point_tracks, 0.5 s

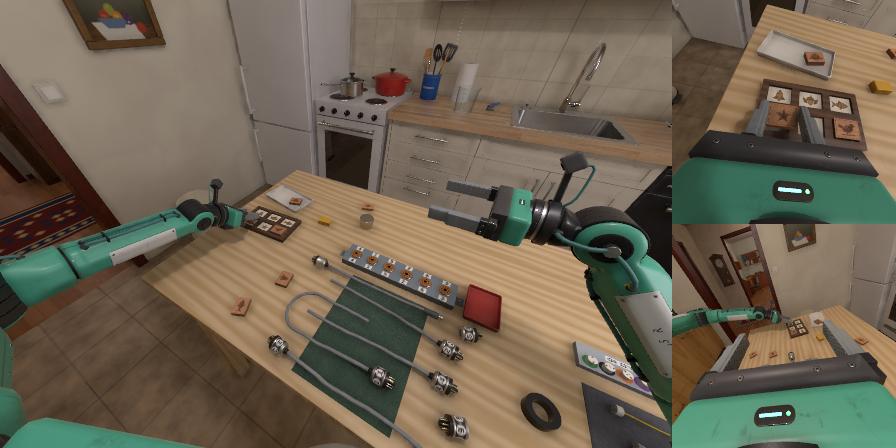R 197 -46 436, -83 -31 47, 56 -47 68, 110. L -300 -37 845, 38 -7 92, 89 30 -34, 44. Camera 572, 0 -76 -65
0: (525.0, 216.9, 0.380)
1: (434.6, 213.3, 0.392)
2: (453.4, 184.0, 0.480)
10: (220.6, 213.7, 0.734)
11: (255.8, 215.1, 0.834)
12: (241.6, 209.9, 0.856)

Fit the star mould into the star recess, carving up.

0: (525.2, 217.1, 0.380)
1: (434.9, 213.4, 0.392)
2: (453.6, 184.0, 0.480)
10: (234.3, 219.8, 0.719)
11: (267.8, 220.2, 0.820)
12: (254.4, 215.3, 0.840)
